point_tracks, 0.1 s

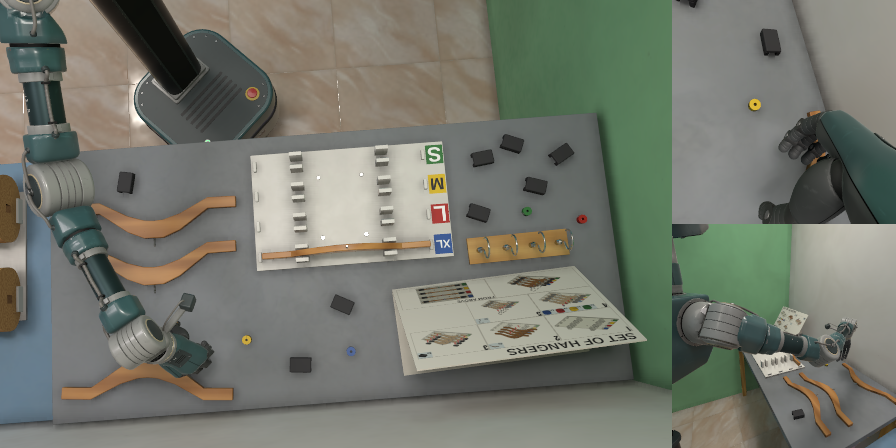R -303 232 1206, -24 -15 96, 68 68 28, 56, tips 15 11 124, 21 82 125, 4 82 125, -13 83 121, -28 84 109. Base. Camera 2119, -1 -13 -99
0: (188.8, 356.6, 1.091)
1: (174.9, 323.6, 1.196)
2: (202.4, 346.8, 1.217)
3: (0.015, 0.011, 0.124)
4: (0.021, 0.082, 0.125)
5: (0.004, 0.082, 0.125)
6: (-0.013, 0.083, 0.121)
7: (-0.028, 0.084, 0.109)
base: (0.000, 0.000, 0.000)

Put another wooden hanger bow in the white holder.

0: (172.1, 363.1, 1.091)
1: (167.4, 328.2, 1.201)
2: (191.0, 355.8, 1.216)
4: (0.021, 0.083, 0.125)
5: (0.004, 0.083, 0.125)
6: (-0.013, 0.084, 0.121)
7: (-0.028, 0.085, 0.109)
